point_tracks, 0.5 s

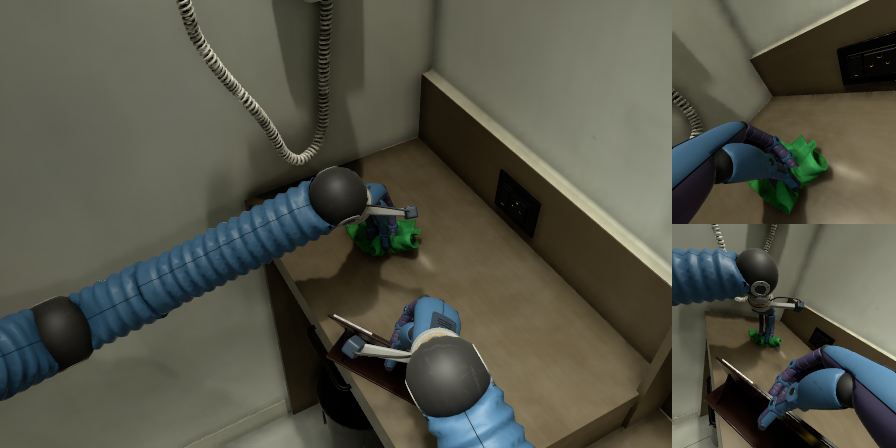R 89 173 896, -26 45 86, 40 -76 52, 20, tips 15 16 144, 22 50 141, 7 52 143, -10 50 138. L 92 29 1128, 30 67 67, -11 73 -68, 1, tips 11 -36 144, 23 -49 142, 6 -54 143, -10 -43 136. Camera 846, -5 -71 -71
0: (430.7, 318.7, 0.793)
1: (392.9, 358.0, 0.886)
2: (402.7, 333.8, 0.906)
3: (0.015, 0.016, 0.144)
4: (0.022, 0.050, 0.141)
5: (0.007, 0.052, 0.143)
6: (-0.010, 0.050, 0.138)
10: (368.7, 191.7, 1.047)
11: (386.3, 243.9, 1.121)
12: (386.9, 235.0, 1.135)
13: (0.011, -0.036, 0.144)
14: (0.023, -0.049, 0.142)
15: (0.006, -0.054, 0.143)
16: (-0.010, -0.043, 0.136)

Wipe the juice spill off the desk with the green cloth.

0: (430.8, 318.7, 0.795)
1: (394.8, 353.7, 0.891)
2: (401.1, 338.4, 0.904)
3: (0.015, 0.021, 0.144)
4: (0.022, 0.049, 0.141)
5: (0.006, 0.047, 0.140)
6: (-0.010, 0.048, 0.137)
10: (375.1, 183.9, 1.059)
11: (392.5, 235.6, 1.134)
12: (393.0, 227.4, 1.147)
13: (0.019, -0.082, 0.131)
14: (0.018, -0.027, 0.130)
15: (0.006, -0.037, 0.135)
16: (-0.010, -0.039, 0.135)
